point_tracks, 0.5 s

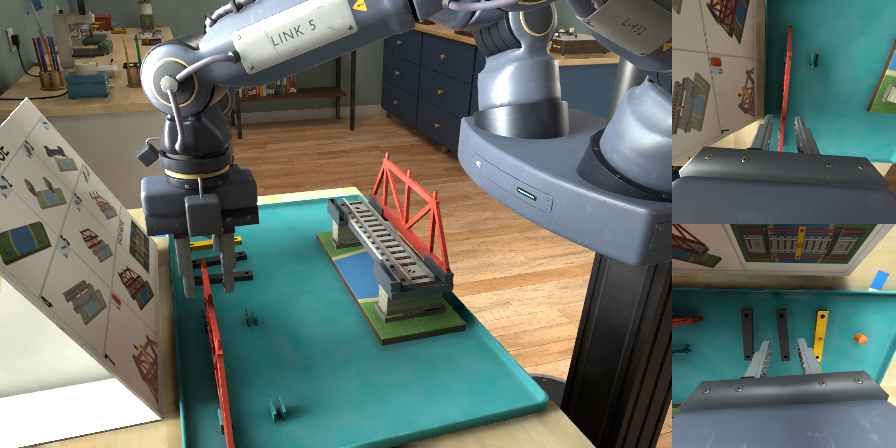R -190 20 889, -1 91 42, -39 -39 83, 38. L -140 64 615, -1 91 42, 96 -11 26, 30. Base. Camera 444, 1 -91 -42
0: (209.1, 164.0, 0.839)
1: (219.4, 243.6, 0.865)
2: (211.7, 228.6, 0.913)
10: (197.6, 178.2, 0.565)
11: (231.0, 277.6, 0.622)
12: (184.3, 284.1, 0.609)
base: (0.000, 0.000, 0.000)

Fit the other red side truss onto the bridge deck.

0: (209.0, 164.1, 0.839)
1: (219.2, 243.7, 0.865)
2: (211.6, 228.7, 0.913)
10: (201.7, 218.7, 0.583)
11: (220.0, 314.1, 0.636)
12: (201.7, 316.8, 0.631)
